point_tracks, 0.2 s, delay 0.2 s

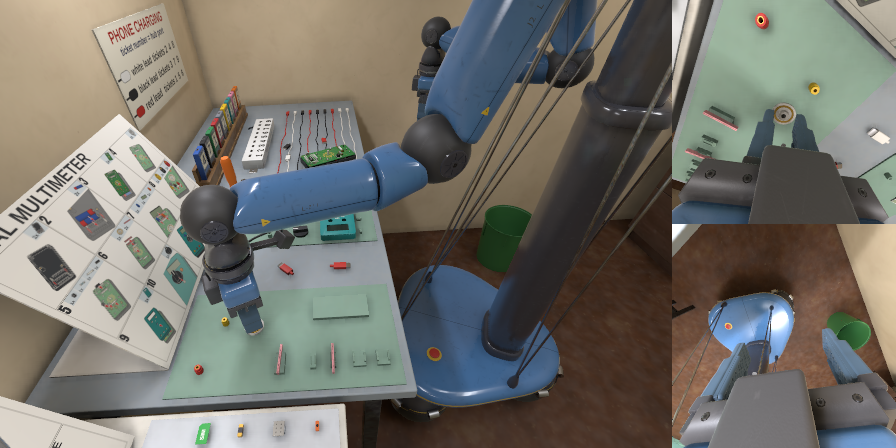R 271 -330 1000, 4 76 65, 36 -62 70, 94. L -146 158 558, 4 76 65, -43 -57 70, 26. Base. Camera 509, -4 -76 -65
0: (429.3, 74.1, 0.922)
1: (420.2, 122.9, 0.961)
2: (426.6, 108.4, 1.040)
10: (232.0, 268.3, 0.480)
11: (246.3, 305.3, 0.574)
12: (252.8, 326.0, 0.542)
base: (0.000, 0.000, 0.000)

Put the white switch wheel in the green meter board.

0: (429.3, 74.1, 0.922)
1: (420.3, 123.0, 0.961)
2: (426.6, 108.4, 1.040)
10: (233.5, 272.4, 0.486)
11: (247.4, 308.3, 0.580)
12: (254.0, 329.0, 0.548)
